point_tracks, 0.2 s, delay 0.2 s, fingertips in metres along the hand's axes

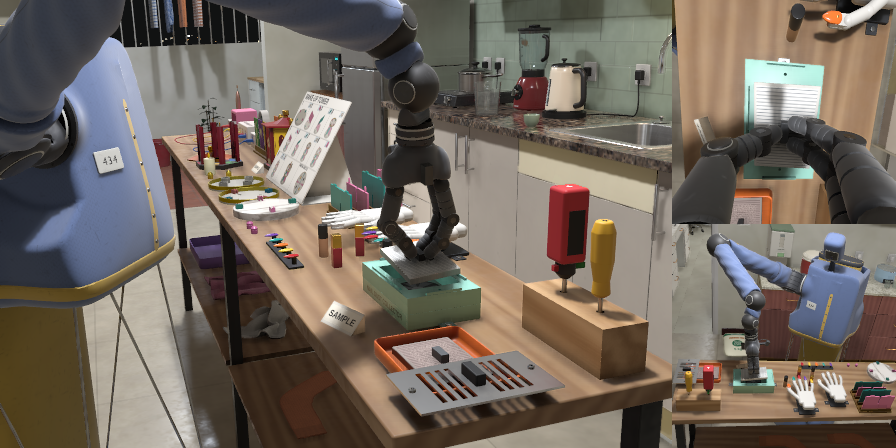R 135 36 1219, 7 92 39, 95 -18 27, 5, tips 0 -14 176, 15 14 177, -15 14 177. Base. Camera 1300, -4 -97 -25
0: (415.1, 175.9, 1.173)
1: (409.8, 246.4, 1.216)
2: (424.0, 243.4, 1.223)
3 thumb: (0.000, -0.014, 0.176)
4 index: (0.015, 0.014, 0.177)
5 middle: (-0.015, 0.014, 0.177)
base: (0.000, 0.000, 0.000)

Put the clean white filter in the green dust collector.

0: (415.4, 175.2, 1.174)
1: (411.6, 245.3, 1.218)
2: (422.8, 243.0, 1.223)
3 thumb: (0.000, 0.013, 0.162)
4 index: (0.015, -0.008, 0.167)
5 middle: (-0.015, -0.006, 0.168)
